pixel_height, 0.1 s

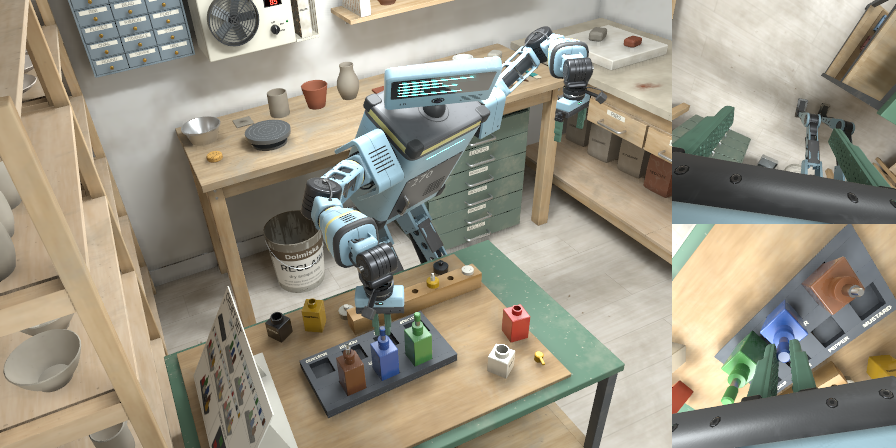R 2 1051 1026, 0 100 0, -100 0 10, 15. L 659 961 1757, 0 100 0, -78 0 -62, 110. Base. Camera 1238, -6 58 81, 99 10 0

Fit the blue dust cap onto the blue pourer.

R382327191500500500486 L568130278500500500500 B500500500
